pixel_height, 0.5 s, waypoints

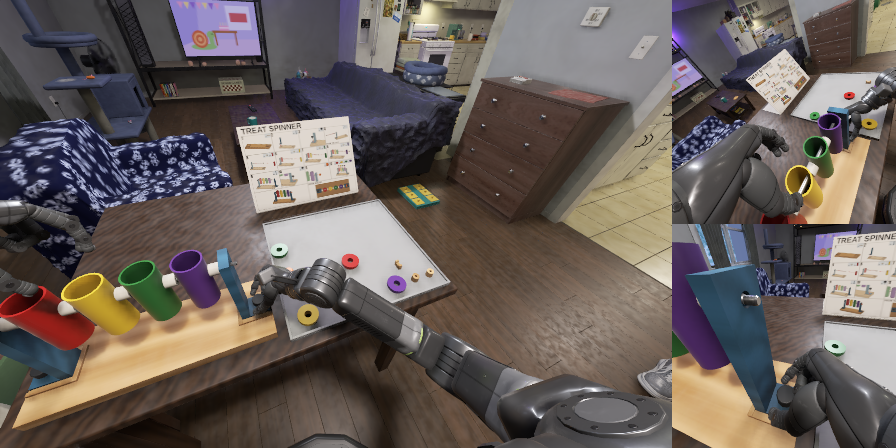R -172 523 304, -58 78 -24, -38 1 93, 23, tips 15 20 124, 15 73 125, 6 43 74, -10 40 66, -22 39 60. L -391 287 218, 24 97 -1, -23 5 -97, 60, tips 15 -9 125, 24 -84 126, 6 -85 126, -10 -40 66, -22 -39 60. Base. Head -21 37. Camera 579, 2 67 74, 100 -4 0

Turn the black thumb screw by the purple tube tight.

R266299057497500509498t500501500i500497500m500500500r500500500l501501499 L055263293500500500501t500500500i500500500m500500500r500500500l500500500 B500500500 E500500
